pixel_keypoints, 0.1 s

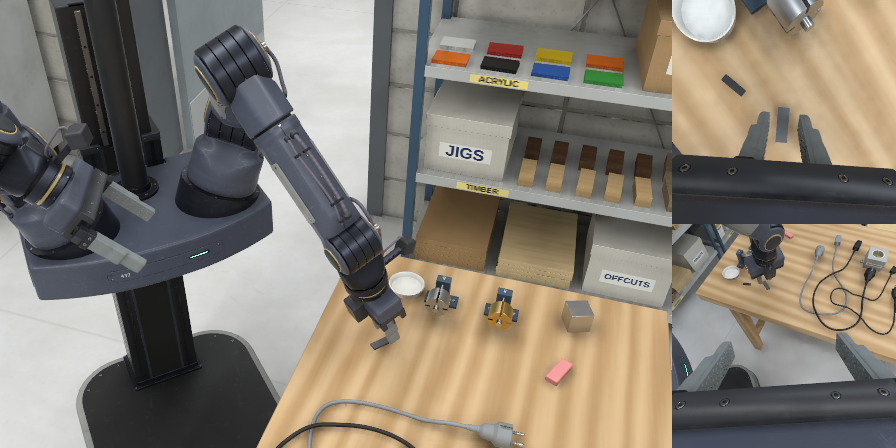R -269 16 977, 73 51 45, 11 56 -82, 110. L 85 178 1219, 27 66 70, 52 51 -68, 30. Camera 904, 0 -80 -60

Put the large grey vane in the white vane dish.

R226447500 L531594502556669502539643502
